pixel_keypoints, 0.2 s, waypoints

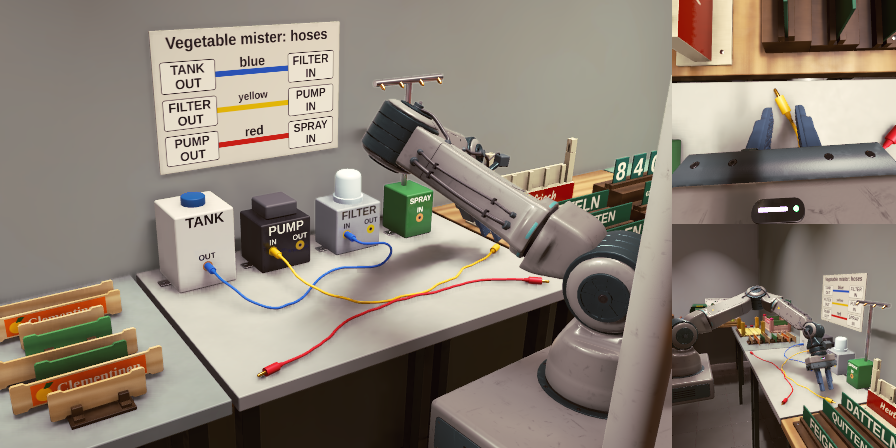R 340 19 1558, 40 70 60, 59 30 -75, 26. Camera 1490, 1 -93 -37

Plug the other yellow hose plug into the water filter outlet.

R643455499645508501663517504
